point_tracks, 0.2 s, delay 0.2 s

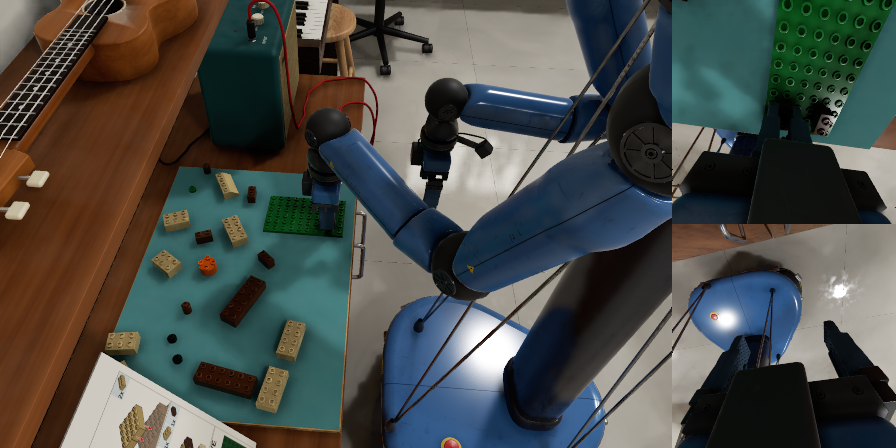R 191 -71 1081, -1 65 76, 8 -75 65, 94. L -17 -9 1032, -1 65 76, 8 -75 65, 14. Base. Camera 1510, 1 -65 -76
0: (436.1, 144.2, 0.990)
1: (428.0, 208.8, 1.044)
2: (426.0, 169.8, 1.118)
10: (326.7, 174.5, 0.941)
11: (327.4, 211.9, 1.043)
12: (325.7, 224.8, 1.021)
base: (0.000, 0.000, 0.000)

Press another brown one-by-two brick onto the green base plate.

0: (436.0, 144.2, 0.990)
1: (428.0, 208.8, 1.044)
2: (425.9, 169.8, 1.118)
10: (326.5, 174.6, 0.942)
11: (327.7, 209.2, 1.049)
12: (325.3, 227.8, 1.016)
